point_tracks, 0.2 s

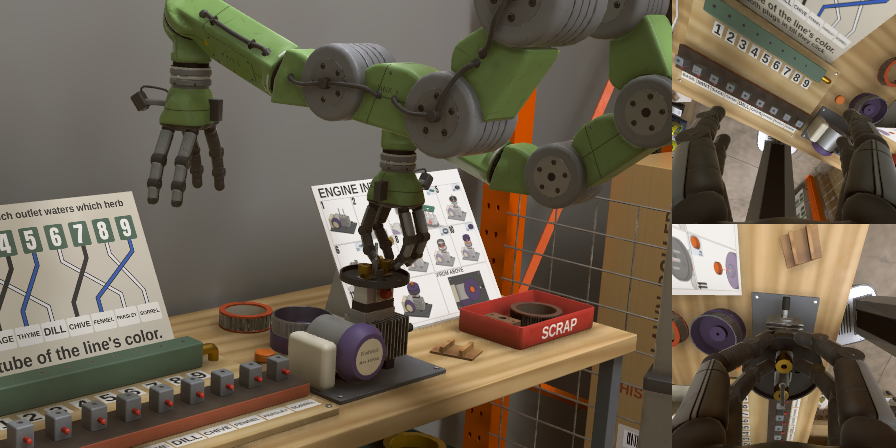R 94 56 1872, -5 98 21, 76 17 -62, 23, tips 18 -20 146, 18 19 146, -18 20 147, -18 -19 147. L -217 -52 1641, -5 98 21, 30 -18 93, 126, tips 18 74 147, 18 -74 147, -18 -74 147, -18 74 147. Base. Camera 635, 5 -98 -21
0: (395.7, 186.1, 1.847)
1: (381.3, 254.3, 1.886)
2: (401.7, 259.2, 1.859)
3: (0.018, -0.020, 0.146)
4: (0.018, 0.019, 0.146)
5: (-0.018, 0.020, 0.147)
6: (-0.018, -0.019, 0.147)
10: (188.9, 105.7, 1.616)
11: (207.2, 180.1, 1.710)
12: (164.4, 195.4, 1.573)
13: (0.018, 0.074, 0.147)
14: (0.018, -0.074, 0.147)
15: (-0.018, -0.074, 0.147)
16: (-0.018, 0.074, 0.147)
base: (0.000, 0.000, 0.000)

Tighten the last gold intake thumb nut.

0: (391.1, 185.3, 1.851)
1: (375.7, 254.7, 1.879)
2: (396.7, 256.7, 1.874)
3: (0.018, -0.015, 0.146)
4: (0.018, 0.015, 0.146)
5: (-0.018, 0.015, 0.147)
6: (-0.018, -0.014, 0.147)
10: (188.8, 105.7, 1.616)
11: (207.1, 180.2, 1.709)
12: (164.3, 195.5, 1.573)
base: (0.000, 0.000, -0.001)
